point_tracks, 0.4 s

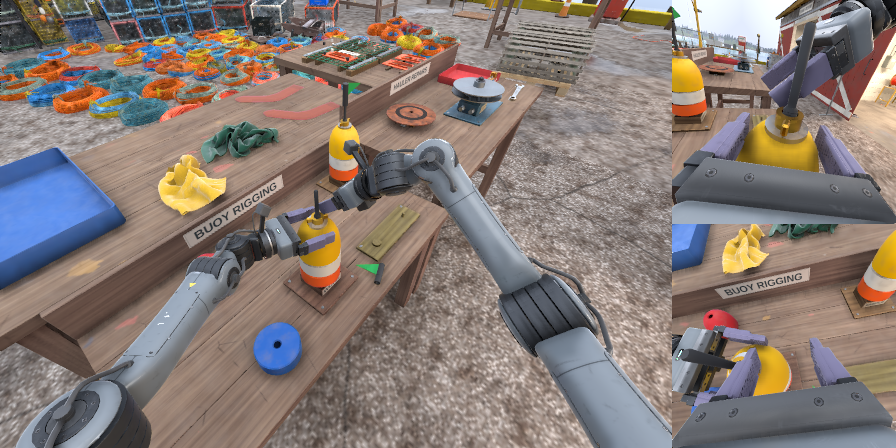R -5 -61 726, -54 16 83, 65 -54 53, 70. L -41 1 723, 85 -30 42, 51 62 -59, 92. Base. Head -16 46. Camera 1448, 0 -70 -72
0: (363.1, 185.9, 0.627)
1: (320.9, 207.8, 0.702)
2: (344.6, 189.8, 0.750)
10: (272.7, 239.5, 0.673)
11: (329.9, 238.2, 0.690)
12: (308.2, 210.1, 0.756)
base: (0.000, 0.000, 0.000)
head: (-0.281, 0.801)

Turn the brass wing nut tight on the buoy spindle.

0: (371.4, 186.4, 0.608)
1: (327.2, 209.2, 0.684)
2: (351.1, 190.5, 0.731)
10: (272.2, 240.0, 0.673)
11: (328.0, 236.7, 0.694)
12: (308.7, 212.0, 0.753)
head: (-0.281, 0.803)
